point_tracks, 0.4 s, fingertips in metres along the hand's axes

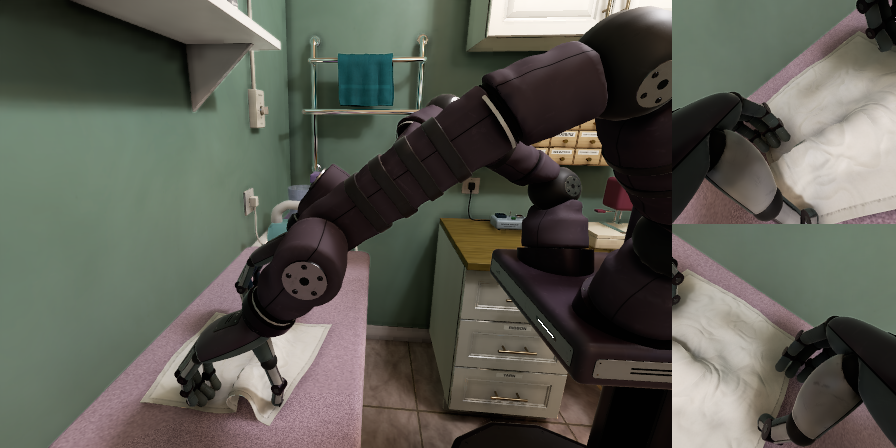R -118 158 668, -2 98 22, -99 -5 14, 53, tips 15 8 139, 21 76 141, 4 76 141, -12 77 136, -27 79 121. L -132 234 504, -1 93 36, 98 9 -20, 81, tips 15 9 139, 21 -86 141, 4 -86 140, -13 -87 136, -28 -89 121. Camera 1264, 1 -96 -29
0: (270.3, 245.8, 0.642)
1: (290.4, 309.4, 0.663)
2: (252.7, 306.1, 0.673)
3 thumb: (0.015, 0.008, 0.139)
4 index: (0.021, 0.076, 0.141)
5 middle: (0.004, 0.076, 0.141)
6 ring: (-0.012, 0.077, 0.136)
7 little: (-0.027, 0.079, 0.121)
10: (233.2, 317.8, 0.462)
11: (274.7, 396.3, 0.494)
12: (208.7, 383.2, 0.515)
13 thumb: (0.015, 0.009, 0.139)
14 index: (0.021, -0.086, 0.141)
15 middle: (0.004, -0.086, 0.140)
16 ring: (-0.013, -0.087, 0.136)
17 little: (-0.028, -0.089, 0.121)

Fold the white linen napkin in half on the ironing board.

0: (270.2, 245.7, 0.642)
1: (290.3, 309.3, 0.663)
2: (252.7, 306.0, 0.673)
4 index: (0.021, 0.075, 0.141)
10: (239.4, 321.5, 0.461)
11: (286.3, 400.9, 0.491)
12: (209.2, 385.7, 0.515)
13 thumb: (0.015, 0.016, 0.138)
14 index: (0.021, -0.093, 0.141)
15 middle: (0.004, -0.096, 0.141)
16 ring: (-0.013, -0.093, 0.136)
17 little: (-0.028, -0.096, 0.121)
